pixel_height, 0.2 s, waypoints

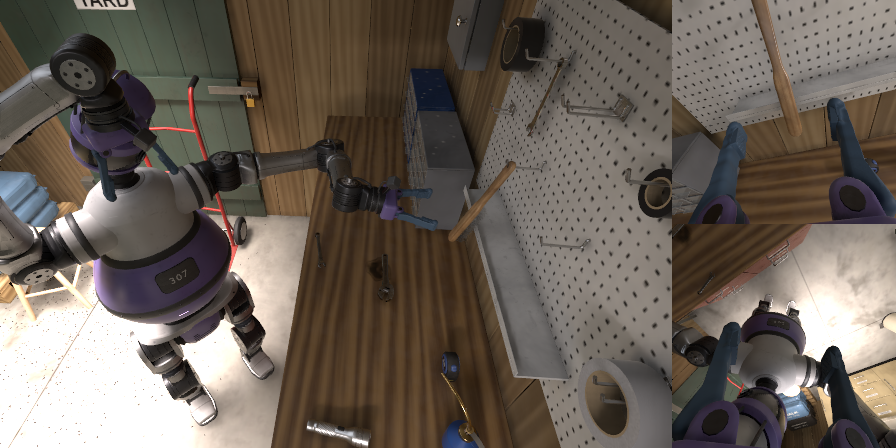R -361 421 531, 0 100 0, -76 1 -66, 100. L 230 625 668, 98 16 -7, -7 1 -100, 100. Camera 1061, 0 71 70, 100 1 0

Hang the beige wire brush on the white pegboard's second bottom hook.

R141179640 L424207438500500500500
